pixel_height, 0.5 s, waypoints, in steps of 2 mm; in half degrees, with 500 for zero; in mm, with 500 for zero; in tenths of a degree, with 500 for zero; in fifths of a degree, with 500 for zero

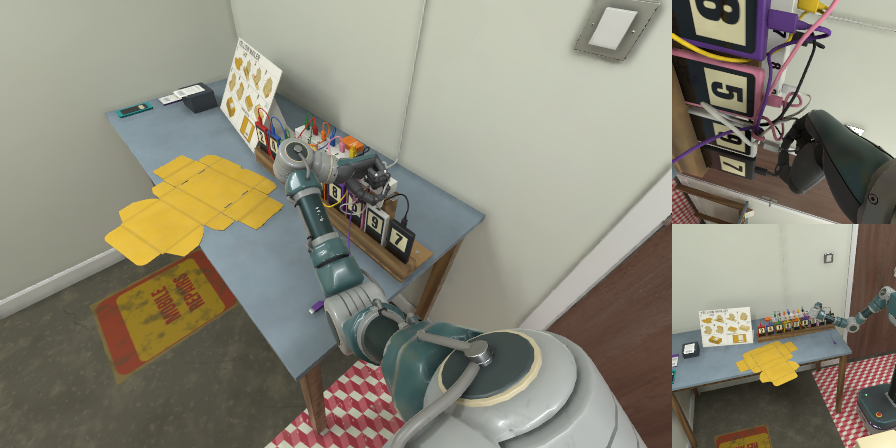R 114 453 510, 75 46 -47, 56 -8 82, 0, tips 17 38 106, 19 52 108, 7 45 63, -10 43 56, -22 42 51. Base. Head -41 46. Camera 1444, 0 72 69, 100 0 0

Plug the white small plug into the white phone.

R386197495499500500500t502509495i502491494m500500500r500500500l500500500 B500500500
